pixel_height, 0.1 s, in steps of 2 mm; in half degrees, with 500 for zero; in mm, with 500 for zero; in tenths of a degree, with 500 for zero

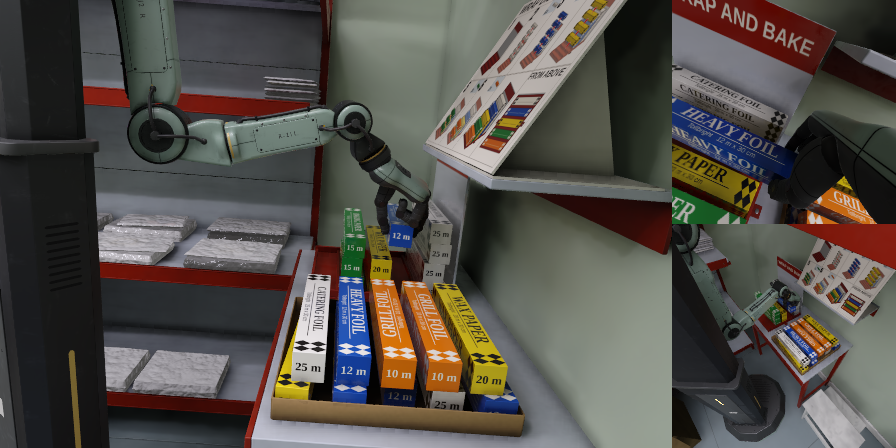R 155 249 973, 0 97 25, 100 1 -7, 24, tips 19 26 149, 20 85 150, 8 54 75, -14 52 68. Base. Camera 1210, 2 25 97, 100 -7 0

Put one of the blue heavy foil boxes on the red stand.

R403233474502495499485t501523494i503480495m500500500r500500500 B500500500
